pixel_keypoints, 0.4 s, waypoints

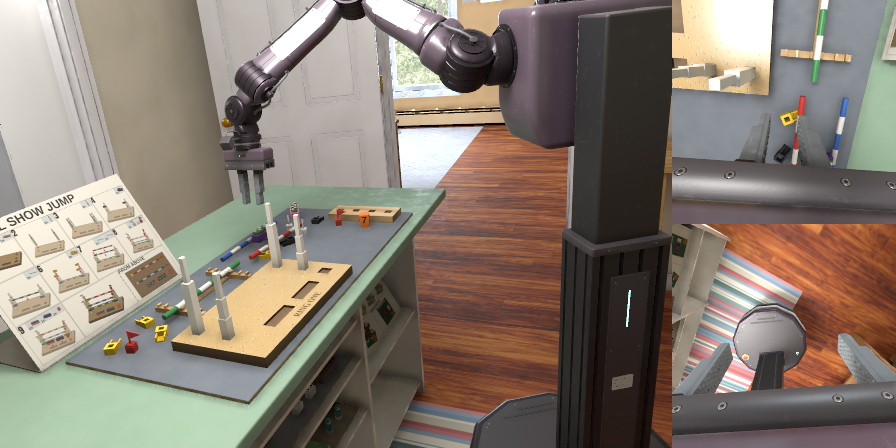R 582 -344 1557, 11 93 34, 98 -16 10, 110. L -197 -59 1325, 7 97 25, -90 -5 43, 27. Base. Camera 1379, -11 -93 -34

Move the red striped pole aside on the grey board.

R707248500684319500728310500 L420395569419463571434465572 B500500500
